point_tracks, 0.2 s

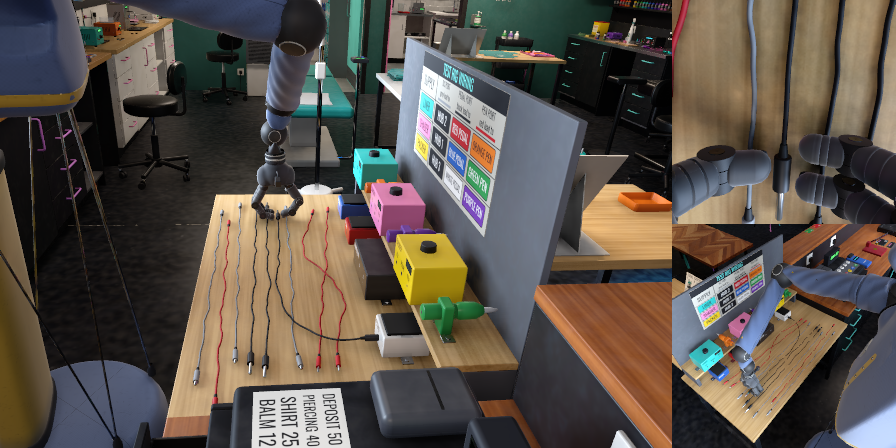R -179 -23 1639, -1 90 43, -99 4 -11, 18, tips 0 -21 158, 15 20 160, -15 20 160. Base. Camera 1501, 5 -90 -43
0: (275.2, 179.1, 1.587)
1: (282.9, 215.3, 1.641)
2: (270.5, 215.8, 1.637)
3: (0.000, -0.021, 0.158)
4: (0.015, 0.020, 0.160)
5: (-0.015, 0.020, 0.160)
base: (0.000, 0.000, 0.000)

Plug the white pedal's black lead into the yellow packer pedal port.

0: (275.0, 181.4, 1.589)
1: (282.9, 217.5, 1.644)
2: (270.4, 218.1, 1.640)
3: (0.000, -0.021, 0.159)
5: (-0.015, 0.019, 0.160)
